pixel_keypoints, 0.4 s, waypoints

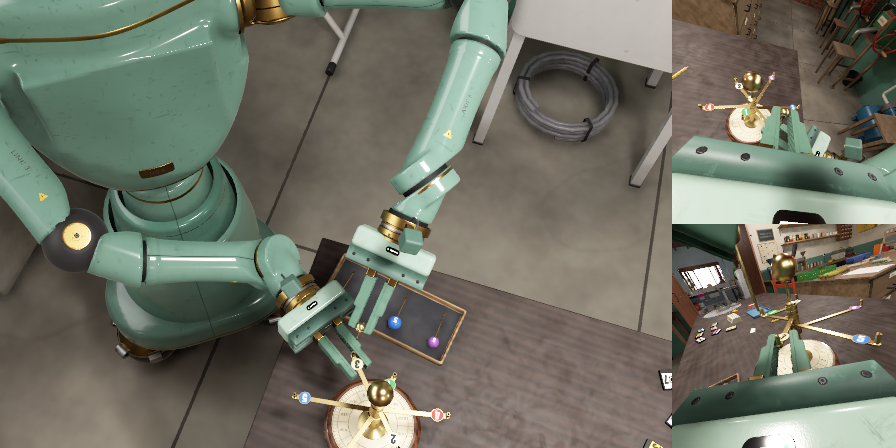R 30 207 1109, 63 71 -31, -78 55 -31, 17. L 37 132 1026, -39 92 10, -91 -40 14, 12. Camera 1185, 2 -47 -88

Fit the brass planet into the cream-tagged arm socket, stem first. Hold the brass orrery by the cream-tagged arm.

R469618499525703497514715501 L557535514515649511529659512
